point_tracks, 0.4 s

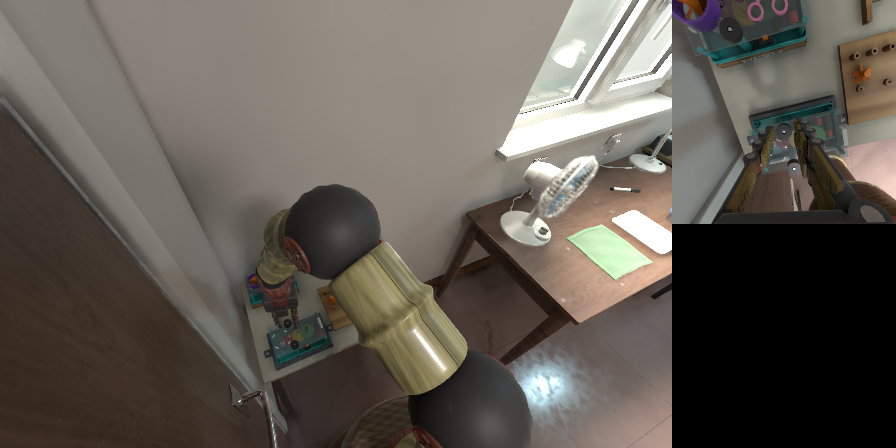R -153 303 916, 0 68 74, 98 -15 14, 32. Camera 977, 0 -67 -74
0: (280.8, 301.7, 0.827)
1: (277.7, 321.7, 0.912)
2: (294.4, 318.5, 0.919)

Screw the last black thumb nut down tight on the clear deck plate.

0: (280.7, 301.8, 0.827)
1: (280.6, 321.2, 0.913)
2: (291.3, 319.1, 0.918)
